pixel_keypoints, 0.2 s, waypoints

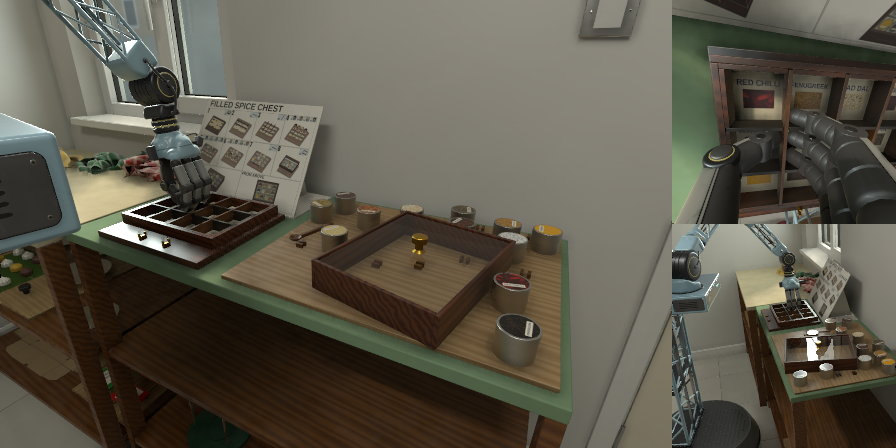R -379 -57 974, 14 93 33, 87 4 -48, 4, tips 0 -14 174, 30 14 177, 0 14 178, -30 13 178. Base. Camera 381, 0 -92 -40

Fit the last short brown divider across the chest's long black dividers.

R338395500347465502356465499t500498500i500502500m500502500r500502500 B500500500
